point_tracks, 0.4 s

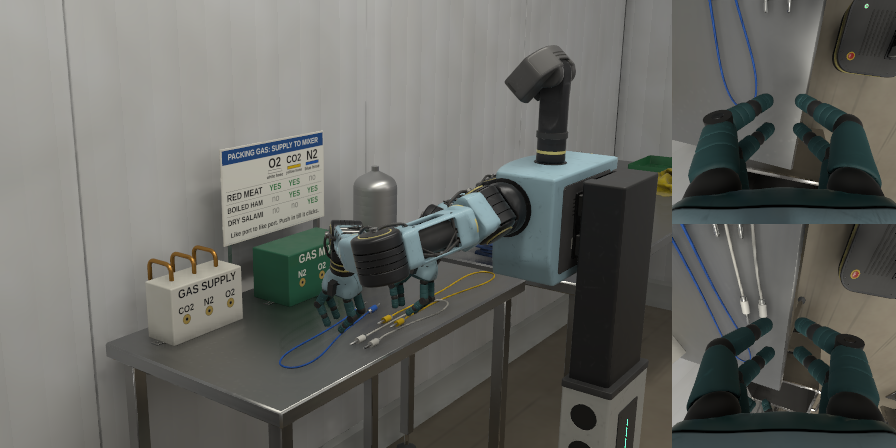R 169 196 2043, -32 92 24, 80 40 -44, 22, tips 19 -19 131, 19 19 131, -19 19 131, -19 -19 131. L 7 217 1904, -6 87 48, 83 32 -46, 21, tips 19 19 131, 19 -19 131, -19 -19 131, -19 19 131. Base. Camera 829, -1 -97 -26
0: (422.5, 259.4, 2.014)
1: (397.9, 300.7, 2.052)
2: (412.6, 308.4, 2.033)
3: (0.019, -0.019, 0.131)
4: (0.019, 0.019, 0.131)
5: (-0.019, 0.019, 0.131)
6: (-0.019, -0.019, 0.131)
10: (341.7, 274.3, 1.847)
11: (345.7, 322.9, 1.895)
12: (330.5, 316.0, 1.914)
13: (0.019, 0.019, 0.131)
14: (0.019, -0.019, 0.131)
15: (-0.019, -0.019, 0.131)
16: (-0.019, 0.019, 0.131)
base: (0.000, 0.000, 0.000)

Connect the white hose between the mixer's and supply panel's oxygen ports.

0: (418.3, 260.5, 2.016)
1: (394.2, 301.9, 2.054)
2: (409.0, 309.5, 2.035)
4: (0.019, 0.019, 0.132)
5: (-0.019, 0.019, 0.132)
6: (-0.019, -0.019, 0.132)
10: (337.1, 276.1, 1.848)
11: (341.7, 324.6, 1.896)
12: (326.4, 317.9, 1.916)
base: (0.069, 0.042, -0.047)
